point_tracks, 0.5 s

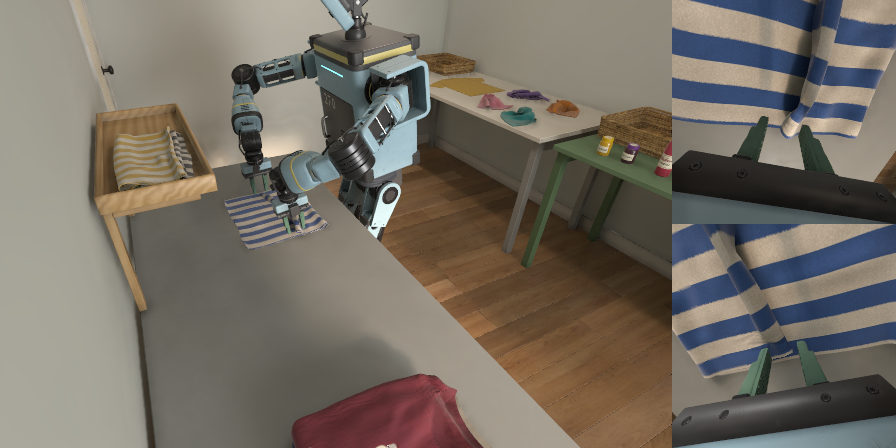R -304 -139 1604, 5 81 58, -89 30 -34, 36. L -140 11 1380, 11 79 61, 89 -35 29, 42. Base. Camera 1611, 0 -83 -56
0: (254.2, 161.3, 1.535)
1: (265.9, 186.4, 1.614)
2: (252.5, 190.2, 1.595)
10: (288.0, 197.3, 1.307)
11: (302.7, 222.9, 1.389)
12: (286.1, 229.3, 1.371)
base: (0.000, 0.000, 0.000)

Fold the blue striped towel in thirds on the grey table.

0: (240.1, 153.8, 1.493)
1: (253.1, 179.7, 1.574)
2: (238.3, 183.8, 1.553)
10: (270.2, 189.4, 1.263)
11: (284.7, 217.4, 1.343)
12: (267.9, 222.9, 1.324)
